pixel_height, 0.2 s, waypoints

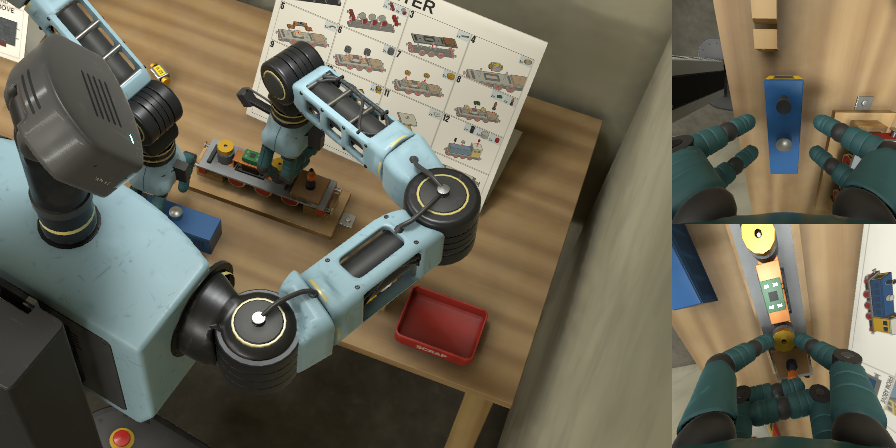R 8 1366 969, 0 100 0, 54 0 84, 18, tips 18 -17 131, 19 17 132, -19 -19 81, -19 12 105. L -181 1397 917, 0 100 0, 36 0 93, 54, tips 19 35 118, 19 -35 118, -19 -35 118, -19 35 118. Base. Camera 1459, 5 84 54, 100 -6 0

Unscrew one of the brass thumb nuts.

R291161092500425500485t500513495i500482493m500498504r500509487 L161203062500500500501t500500500i500501500m500500500r500500500 B500500500
